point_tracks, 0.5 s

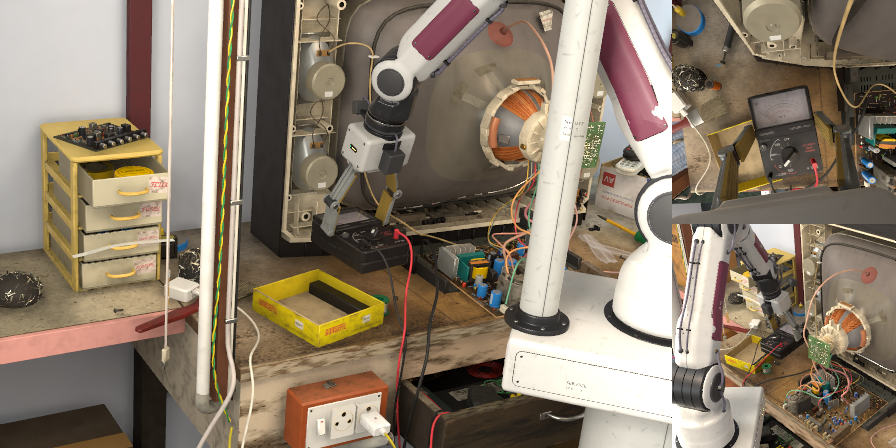R 33 -6 1855, -22 80 55, 81 -16 56, 99. Camera 1556, 7 -93 -37
0: (372.9, 158.8, 1.788)
1: (325.9, 225.1, 1.821)
2: (383.5, 213.5, 1.888)

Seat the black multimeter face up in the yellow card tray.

0: (336.0, 177.0, 1.690)
1: (289.1, 247.3, 1.720)
2: (341.3, 232.8, 1.791)
